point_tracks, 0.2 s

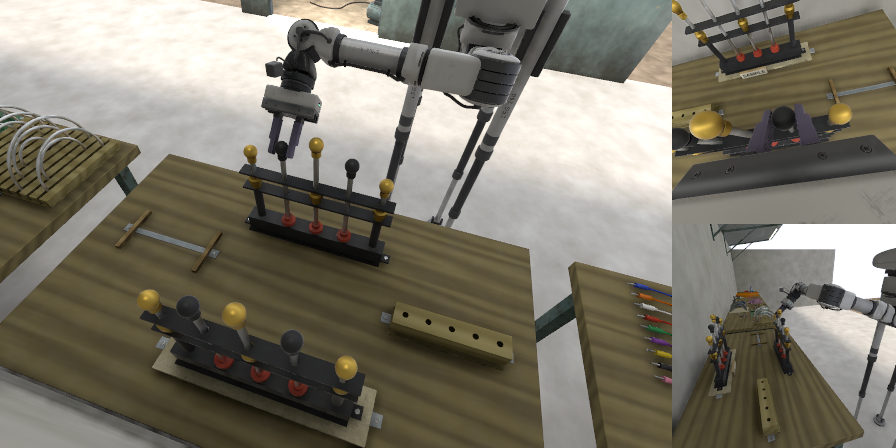R -114 -155 692, -25 96 9, -96 -26 14, 29. Base. Camera 1556, 5 -62 -78
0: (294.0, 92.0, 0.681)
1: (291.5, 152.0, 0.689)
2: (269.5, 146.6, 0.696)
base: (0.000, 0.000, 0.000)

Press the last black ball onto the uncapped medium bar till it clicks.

0: (293.4, 96.3, 0.686)
1: (285.1, 154.3, 0.698)
2: (275.7, 152.1, 0.701)
